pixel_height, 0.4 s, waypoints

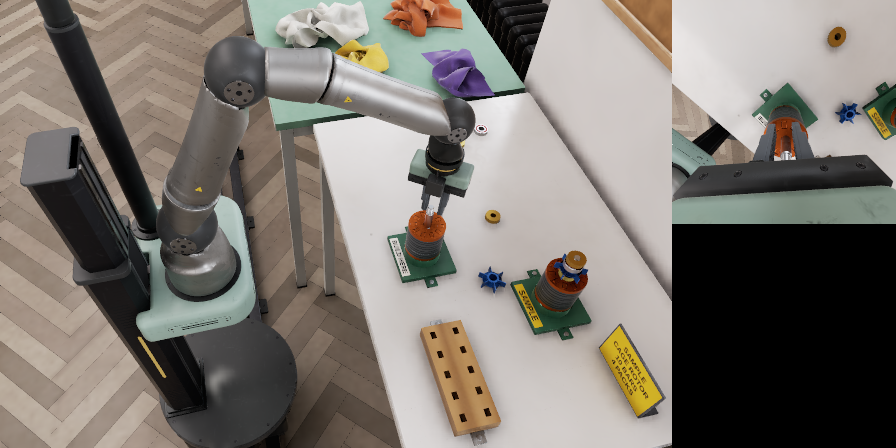R 194 837 697, 0 100 0, 92 0 -40, 22. Base. Camera 976, 0 79 61, 100 0 0

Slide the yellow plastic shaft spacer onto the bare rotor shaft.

R447159156519503491500 B500500500
